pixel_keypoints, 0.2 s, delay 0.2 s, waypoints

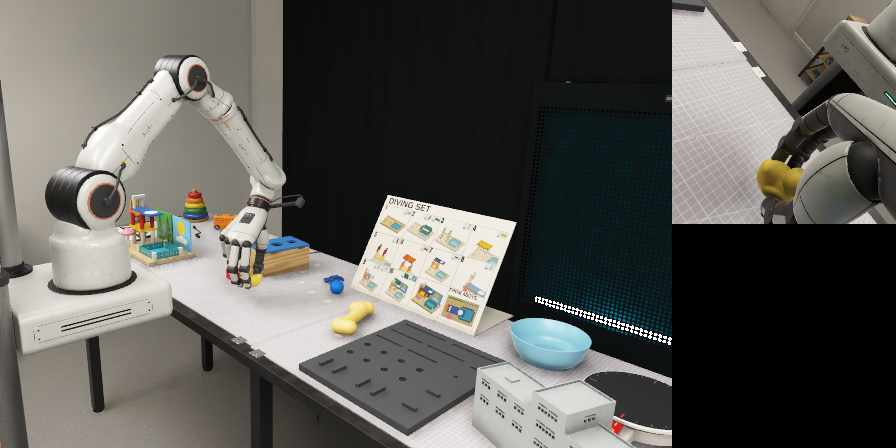R -237 149 1513, -3 97 25, -39 21 -89, 40, tips 22 38 176, 33 99 177, 9 99 177, -14 59 83, -30 58 75. Base. Camera 587, 3 -97 -25

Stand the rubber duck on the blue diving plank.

R414516500419575496410583505t500502499i500499500m500499500r499502499l501500500 B500500500
